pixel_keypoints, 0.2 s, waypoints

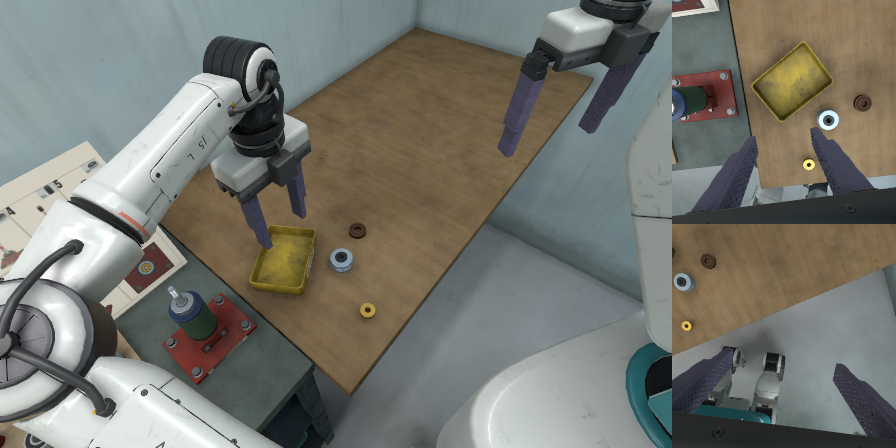R 308 -130 521, 6 62 78, 95 -28 16, 128. L -87 1 583, 5 63 78, 64 -62 46, 68. Base. Camera 658, -6 -62 -78

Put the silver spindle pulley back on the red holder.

R752241500666383500753346500 L462419564488474552453521558 B500500500
